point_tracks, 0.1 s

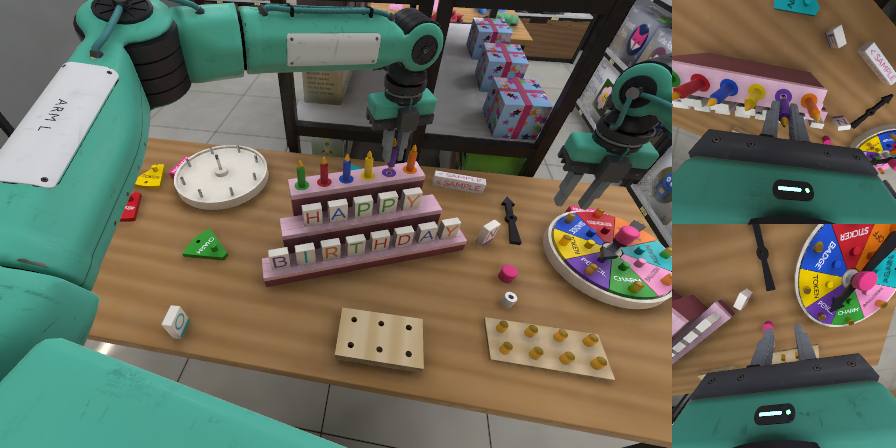R 427 -44 589, 1 67 74, 98 15 -15, 30. L 113 -139 649, -1 66 75, 98 -15 15, 14. Base. Camera 1389, 0 -67 -74
0: (613.6, 141.4, 0.501)
1: (557.0, 196.7, 0.593)
2: (587.4, 200.7, 0.585)
10: (401.8, 95.2, 0.559)
11: (400.2, 152.0, 0.652)
12: (383.7, 154.1, 0.646)
base: (0.000, 0.000, 0.000)

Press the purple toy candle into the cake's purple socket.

0: (613.7, 141.5, 0.501)
1: (557.1, 196.7, 0.593)
2: (587.5, 200.7, 0.585)
10: (401.6, 95.8, 0.559)
11: (396.6, 152.6, 0.651)
12: (386.8, 153.9, 0.648)
